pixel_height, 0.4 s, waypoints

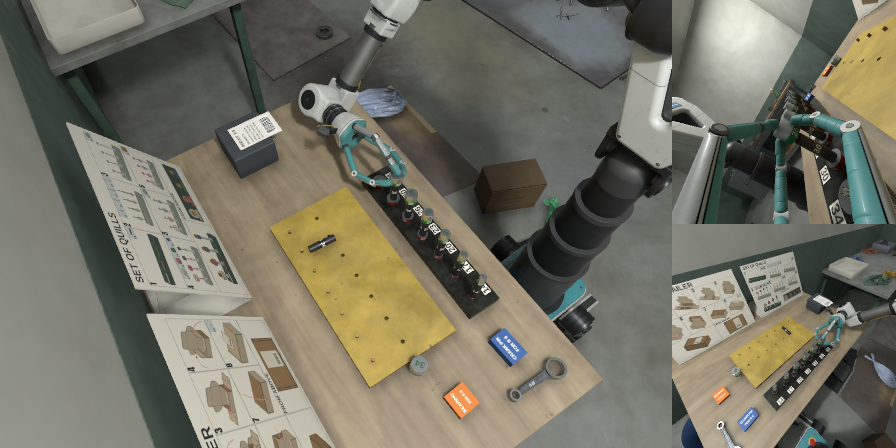R 98 829 592, 60 -2 -80, 0 100 -2, 22, tips 0 -14 200, 19 6 198, -19 5 198. Base. Camera 946, -3 87 50, 100 4 0

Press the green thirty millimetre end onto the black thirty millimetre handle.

R394173121500500500484t500511497i488500497m512501497 B500500500
